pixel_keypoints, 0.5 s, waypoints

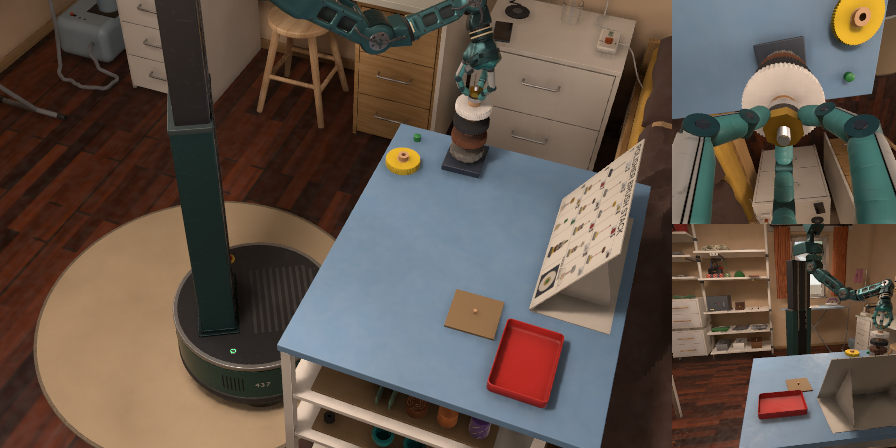R 376 -357 2209, -2 71 71, -50 -62 61, 30, tips 0 -23 151, 20 12 152, -19 11 151. Base. Camera 1545, 1 -71 -70

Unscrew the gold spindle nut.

R645243499645301506632299493t500523488i470482479m529483481 B500500500
